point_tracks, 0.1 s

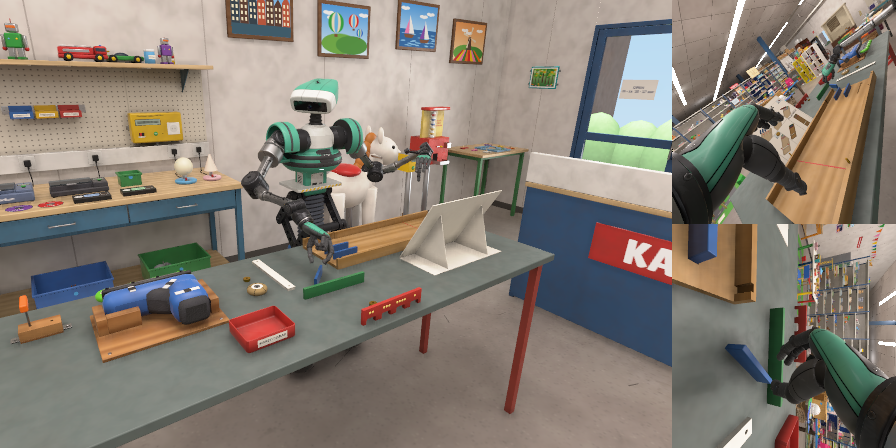R -63 129 1502, -8 94 -32, 99 4 -13, 31, tips 15 23 124, 24 70 125, 6 70 125, -10 40 66, -22 39 59. L 416 -248 2116, -18 95 -25, 22 28 93, 96, tips 15 12 123, 21 -106 124, 4 -106 125, -13 -107 122, -28 -104 102. Base. Camera 697, 2 -94 -33
0: (320.6, 227.3, 1.541)
1: (310.5, 258.6, 1.506)
2: (324.6, 259.3, 1.499)
3: (0.015, 0.023, 0.124)
4: (0.024, 0.070, 0.125)
5: (0.006, 0.070, 0.125)
6: (-0.010, 0.040, 0.066)
7: (-0.022, 0.039, 0.059)
10: (420.3, 152.4, 2.146)
11: (417.8, 178.4, 2.170)
12: (416.9, 169.4, 2.062)
13: (0.015, 0.012, 0.123)
14: (0.021, -0.106, 0.124)
15: (0.004, -0.106, 0.125)
16: (-0.013, -0.107, 0.122)
17: (-0.028, -0.104, 0.102)
base: (0.000, 0.000, 0.000)

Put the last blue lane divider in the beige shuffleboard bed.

0: (320.5, 228.1, 1.542)
1: (310.4, 259.5, 1.507)
2: (324.6, 260.2, 1.500)
7: (-0.021, 0.039, 0.058)
10: (420.3, 152.4, 2.146)
11: (417.8, 178.4, 2.171)
12: (416.9, 169.4, 2.062)
